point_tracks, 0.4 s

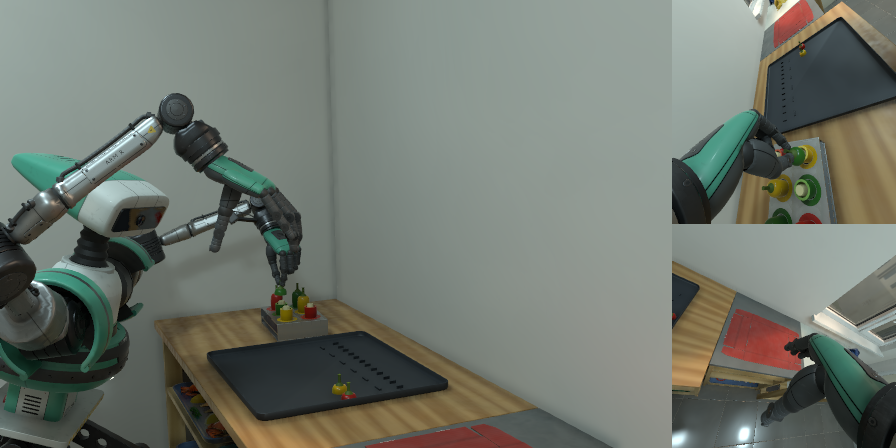R -122 29 1208, 3 99 14, 100 -4 3, 96, tips 15 -12 123, 21 106 124, 4 106 125, -13 107 122, -28 104 102. L -145 150 2124, 3 99 13, -64 -8 76, 0, tips 15 -37 124, 17 -56 125, 6 -43 69, -10 -41 61, -21 -40 55. Base. Camera 579, -3 -99 -13
0: (249.9, 162.1, 1.192)
1: (214.7, 243.6, 1.207)
2: (292.3, 240.9, 1.210)
3: (0.015, -0.012, 0.123)
4: (0.021, 0.106, 0.124)
5: (0.004, 0.106, 0.125)
6: (-0.013, 0.107, 0.122)
7: (-0.028, 0.104, 0.102)
10: (277.9, 234.7, 2.109)
11: (277.7, 279.3, 2.132)
12: (282.2, 280.3, 2.117)
13: (0.015, -0.037, 0.124)
14: (0.017, -0.056, 0.125)
15: (0.006, -0.043, 0.069)
16: (-0.010, -0.041, 0.061)
17: (-0.021, -0.040, 0.055)
base: (0.000, 0.000, 0.000)

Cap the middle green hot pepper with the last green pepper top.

0: (250.0, 162.2, 1.192)
1: (214.8, 243.7, 1.206)
2: (292.4, 241.0, 1.209)
10: (277.7, 237.1, 2.161)
11: (277.4, 280.5, 2.185)
12: (281.5, 281.6, 2.170)
13: (0.015, -0.040, 0.123)
14: (0.017, -0.053, 0.124)
